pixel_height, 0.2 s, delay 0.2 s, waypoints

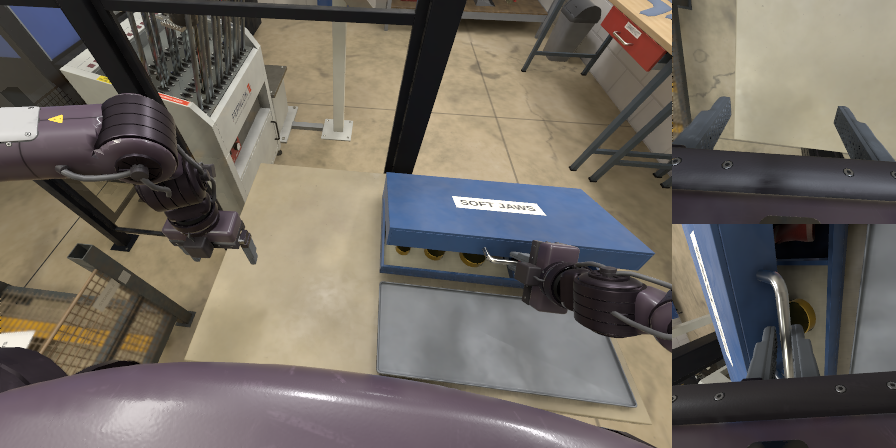R 364 506 254, 8 75 66, -9 66 -74, 13. L -217 482 254, 0 100 0, 100 0 -5, 100. Base. Head 7 56. Camera 649, 0 83 56, 100 0 0

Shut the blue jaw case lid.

R513269124499500500499 L224255167500500500500 B500500500
